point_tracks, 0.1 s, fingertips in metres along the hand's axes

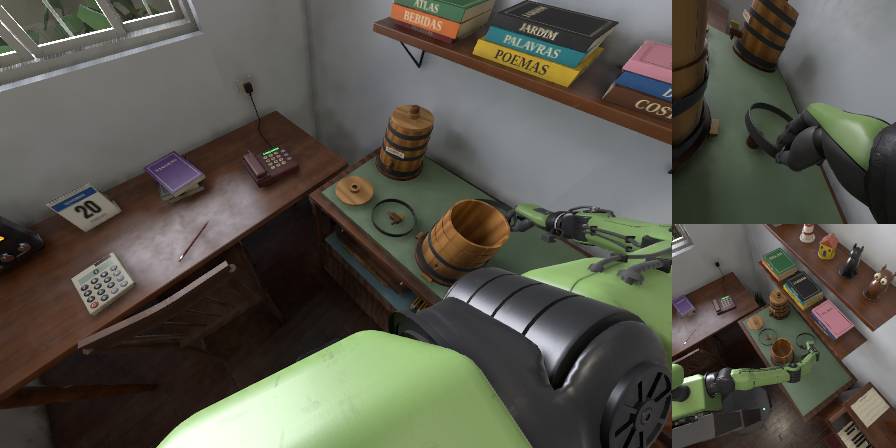R 565 12 761, -2 48 88, -16 -87 47, 0, tips 16 43 124, 25 54 125, 7 55 125, -10 42 56. Base. Camera 1504, 0 -54 -84
0: (536.0, 207.2, 0.655)
1: (508.9, 229.5, 0.756)
2: (505.8, 224.1, 0.765)
3 thumb: (0.016, 0.043, 0.124)
4 index: (0.025, 0.054, 0.125)
5 middle: (0.007, 0.055, 0.125)
6 ring: (-0.010, 0.042, 0.056)
base: (0.000, 0.000, 0.000)

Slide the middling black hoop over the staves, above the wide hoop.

0: (542.1, 202.6, 0.634)
1: (513.5, 225.9, 0.736)
2: (510.3, 220.4, 0.745)
3 thumb: (0.022, 0.082, 0.099)
4 index: (0.019, 0.034, 0.114)
5 middle: (0.004, 0.034, 0.113)
